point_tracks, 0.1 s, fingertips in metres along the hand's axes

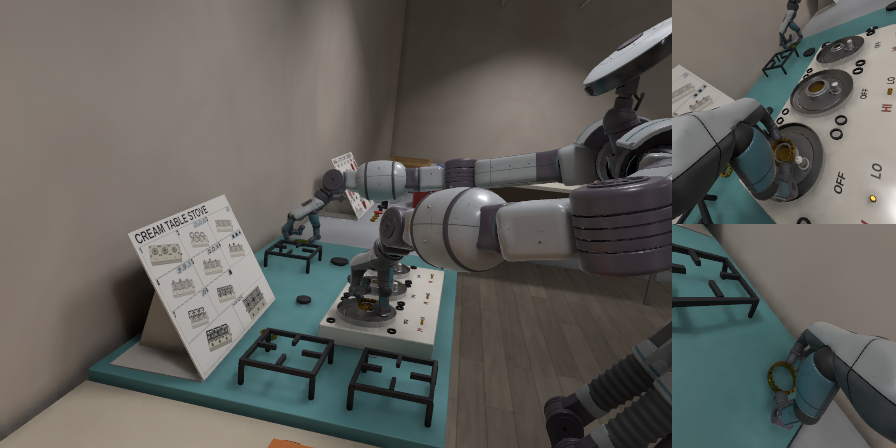R -128 66 1880, -9 97 24, -96 -2 -29, 34, tips 22 21 139, 23 96 141, 9 54 93. L 71 191 1198, -8 96 26, 58 26 -77, 26, tips 24 -26 134, 25 -90 135, 9 -55 79. Base. Camera 532, 8 -97 -24
0: (302.2, 209.0, 1.851)
1: (306.9, 241.4, 1.888)
2: (292.2, 241.2, 1.872)
3 thumb: (0.022, 0.021, 0.139)
4 index: (0.023, 0.096, 0.141)
5 middle: (0.009, 0.054, 0.093)
10: (371.2, 256.8, 1.167)
11: (372.3, 310.1, 1.180)
12: (359.8, 302.5, 1.216)
13 thumb: (0.024, -0.026, 0.134)
14 index: (0.025, -0.090, 0.135)
15 middle: (0.009, -0.055, 0.079)
base: (0.000, 0.000, 0.000)

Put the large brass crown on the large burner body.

0: (302.1, 211.4, 1.854)
1: (304.3, 243.8, 1.888)
2: (294.1, 243.6, 1.877)
3 thumb: (0.023, 0.023, 0.140)
4 index: (0.023, 0.094, 0.143)
5 middle: (0.009, 0.054, 0.092)
10: (370.7, 257.0, 1.167)
11: (372.0, 310.3, 1.180)
12: (359.2, 302.6, 1.216)
13 thumb: (0.024, -0.026, 0.133)
